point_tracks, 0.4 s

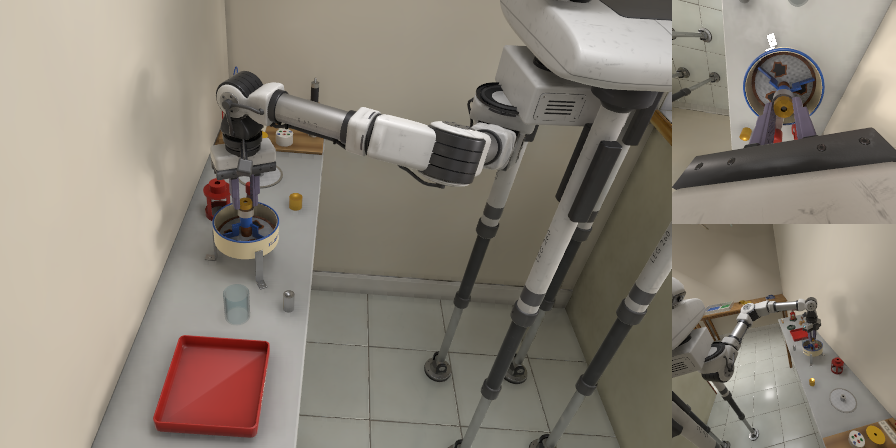R -177 -46 1052, -8 77 64, -92 19 -34, 25. Camera 801, 7 -77 -63
0: (242.1, 146.5, 0.975)
1: (255.3, 197.2, 1.059)
2: (232.8, 201.3, 1.044)

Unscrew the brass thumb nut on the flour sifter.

0: (242.2, 146.7, 0.975)
1: (258.2, 196.9, 1.061)
2: (230.2, 202.2, 1.041)
